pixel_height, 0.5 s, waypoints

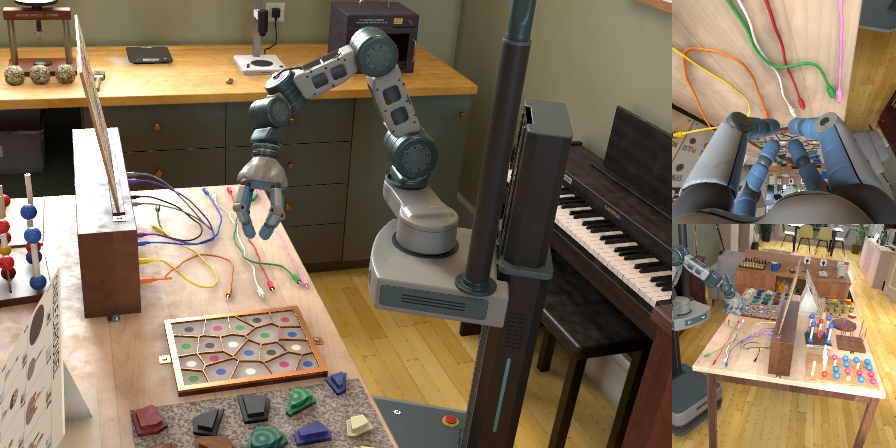R -116 816 1545, -3 83 -56, 68 -39 -62, 22, tips 0 -21 157, 21 0 158, 0 21 158, -21 0 158. Base. Camera 925, 3 45 89, 100 -7 0

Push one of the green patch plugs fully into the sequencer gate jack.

R296248079508439501501t500499500i500500500m500500500r500500500 B500500500
